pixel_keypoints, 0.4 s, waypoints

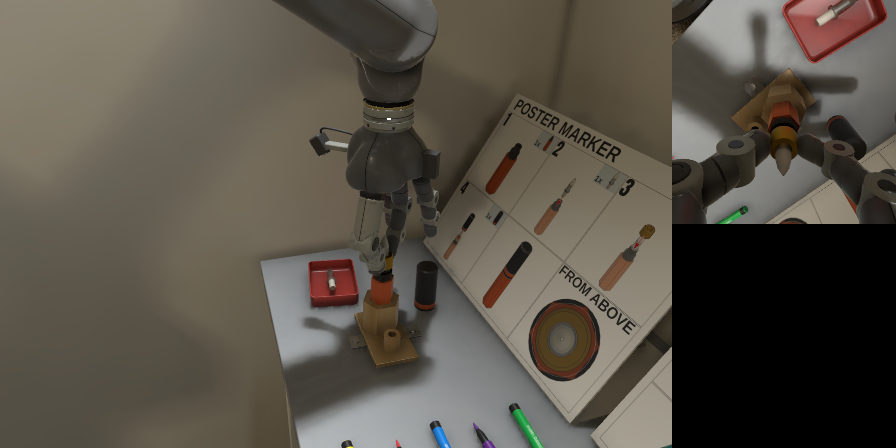R 63 35 707, 2 87 50, 50 -44 75, 18, tips 0 -22 176, 30 94 176, 0 19 178, -30 95 177. Camera 519, -2 -87 -50

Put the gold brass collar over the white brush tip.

R549417500538541519555538482t500513495i500500500m500478491r500500500
